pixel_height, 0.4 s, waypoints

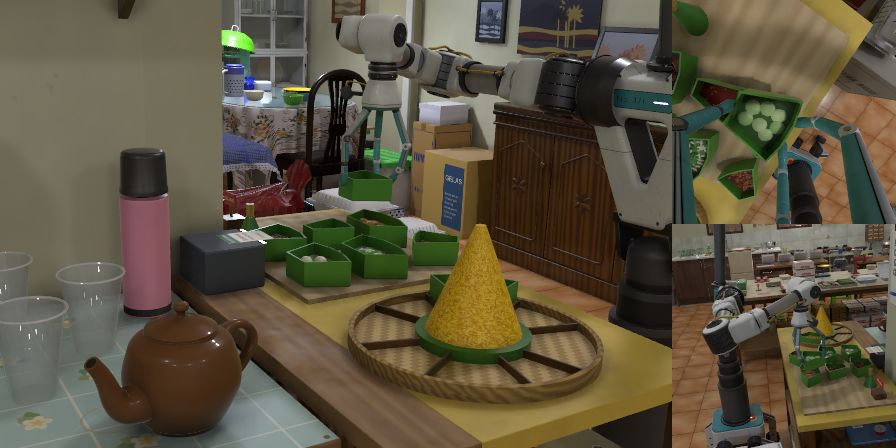R 97 334 1648, 0 100 1, 86 0 52, 73, tips 0 -83 197, 20 10 200, -21 10 200. Base. Camera 463, 1 25 97, 100 -3 0

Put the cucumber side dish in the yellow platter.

R429196130500497499485t500517503i484486494m516485493 B500500500
